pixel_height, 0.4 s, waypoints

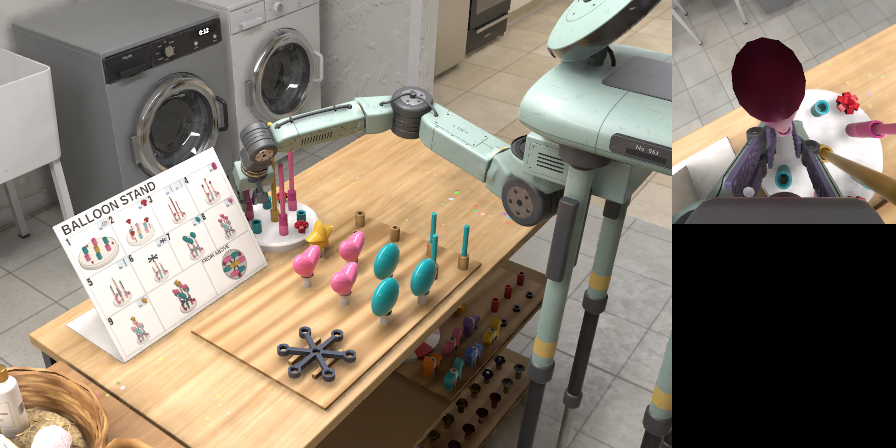R -220 985 1647, -19 87 46, 93 0 37, 20. Base. Camera 1068, 0 54 84, 100 1 0

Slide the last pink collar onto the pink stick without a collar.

R248199082500500500513
